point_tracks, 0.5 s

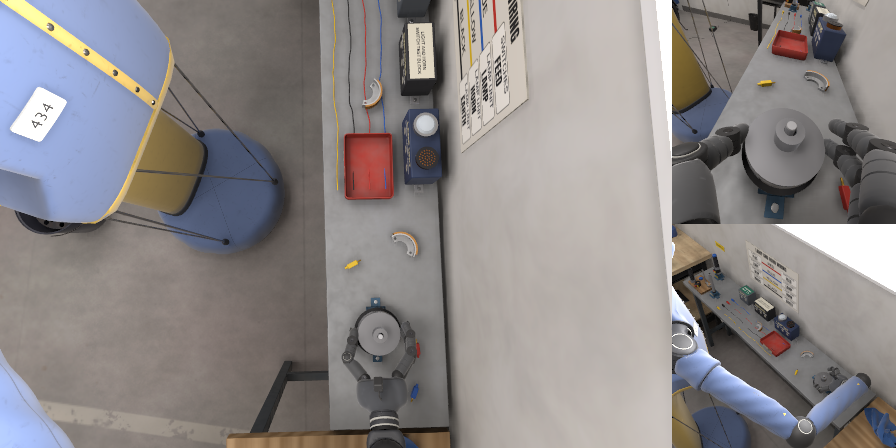R 99 265 927, 0 -75 66, 99 -9 -10, 98, tips 0 -56 177, 15 68 178, -15 61 179. Base. Camera 1009, 0 -8 -100
0: (380.5, 385.2, 0.848)
1: (352.0, 335.2, 0.933)
2: (401.5, 332.2, 0.922)
3: (0.000, -0.056, 0.177)
4: (0.015, 0.068, 0.178)
5: (-0.015, 0.061, 0.179)
base: (0.000, 0.000, 0.000)

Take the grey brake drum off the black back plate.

0: (384.7, 395.8, 0.787)
1: (357.2, 341.1, 0.872)
2: (403.2, 338.3, 0.862)
3: (0.000, -0.038, 0.175)
5: (-0.015, 0.042, 0.179)
